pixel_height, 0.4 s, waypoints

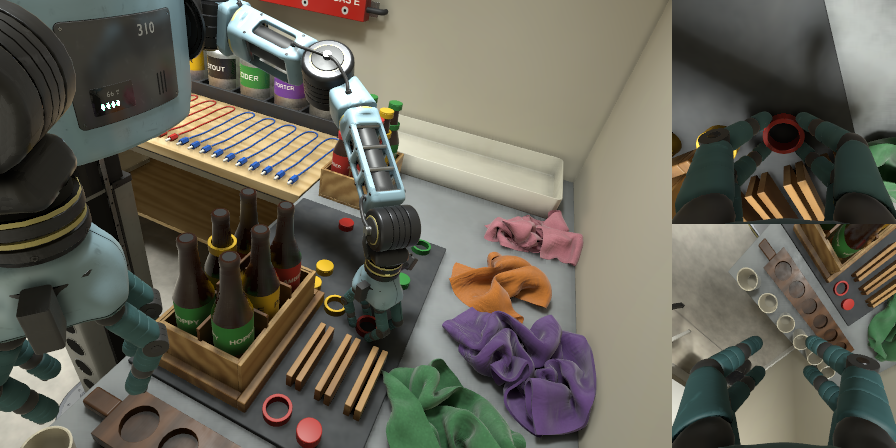R -156 298 189, 0 100 0, 90 0 43, 43, tips 19 -29 131, 19 30 131, -19 30 131, -19 -29 131. L 124 583 501, 0 100 0, 65 0 -76, 24, tips 19 20 131, 19 -20 131, -19 -21 131, -19 20 131. Base. Camera 608, 6 59 81, 99 -11 0

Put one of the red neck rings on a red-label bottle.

R089371310500500500499i500500500m500499500r500499500 L372303078500504500485t500491497i500516494m500516495r500485495 B500500500
